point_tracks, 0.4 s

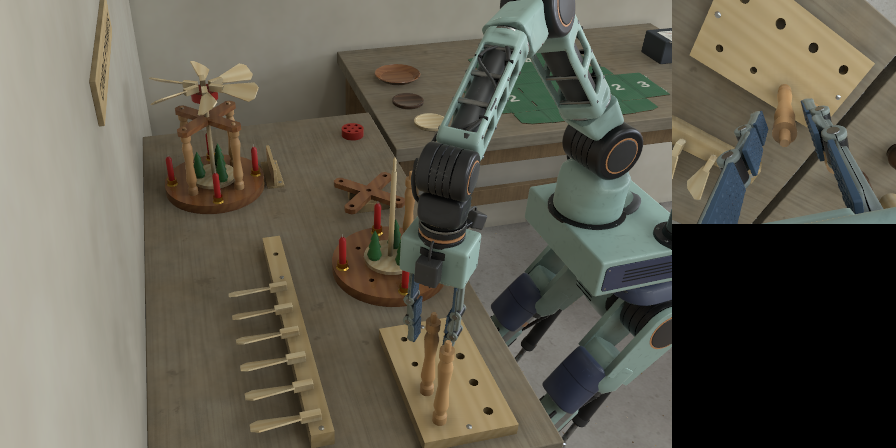R 143 161 1070, 1 81 58, 88 27 -39, 42. Base. Camera 900, -1 -82 -58
0: (437.1, 268.6, 1.000)
1: (411.7, 324.2, 1.082)
2: (450.4, 338.1, 1.058)
base: (0.000, 0.000, 0.000)

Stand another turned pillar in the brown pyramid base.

0: (437.0, 268.3, 1.001)
1: (424.5, 328.8, 1.074)
2: (437.3, 333.3, 1.066)
